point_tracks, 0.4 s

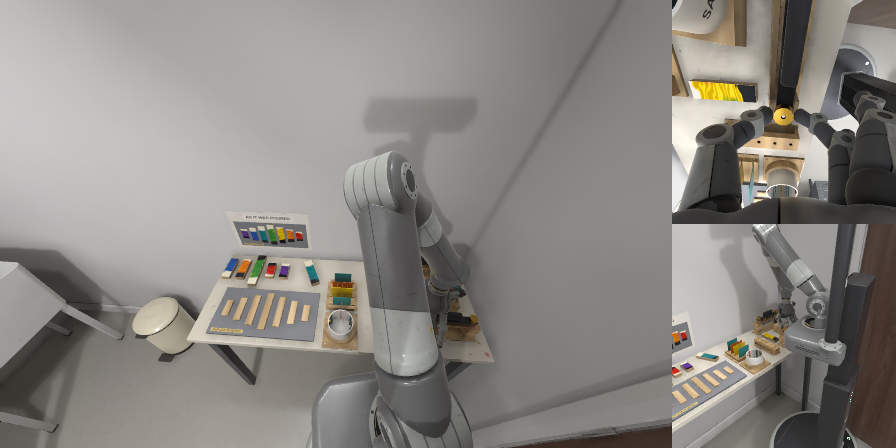R 316 328 816, 0 74 68, -1 68 -74, 27, tips 0 -27 175, 30 99 175, 0 23 177, -30 98 176. Base. Camera 922, 0 -74 -67
0: (431.4, 295.9, 0.735)
1: (420.1, 306.8, 0.833)
2: (423.6, 319.4, 0.798)
3: (0.000, -0.027, 0.175)
4: (0.030, 0.099, 0.175)
5: (0.000, 0.023, 0.177)
6: (-0.030, 0.098, 0.176)
base: (0.000, 0.000, 0.000)

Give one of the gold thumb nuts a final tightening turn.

0: (431.4, 295.9, 0.734)
1: (420.4, 307.6, 0.831)
2: (423.4, 318.5, 0.801)
3: (0.000, -0.024, 0.176)
4: (0.030, 0.125, 0.157)
5: (0.000, 0.020, 0.178)
6: (-0.030, 0.125, 0.157)
